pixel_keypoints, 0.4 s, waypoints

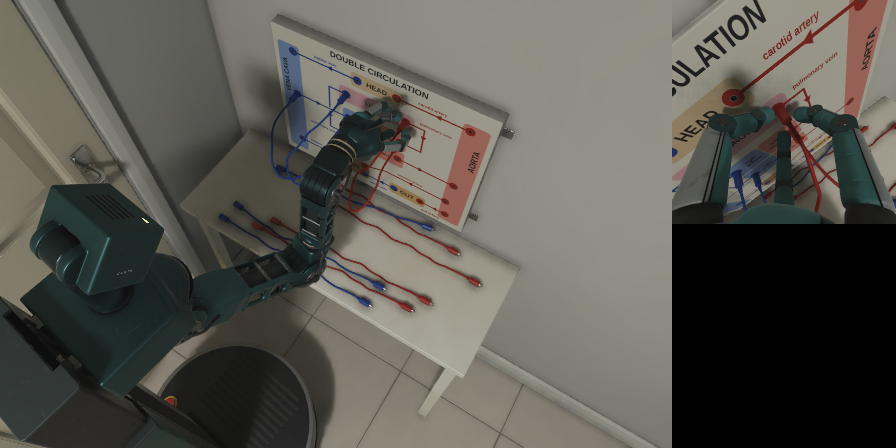R 129 -205 1122, 71 -27 65, 7 95 31, 28, tips 0 -22 153, 19 11 152, -19 11 153. Base. Camera 1262, -2 -50 -87

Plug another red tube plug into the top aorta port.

R503369460542336462544375464t500500500i500500500m500500500 B500500500
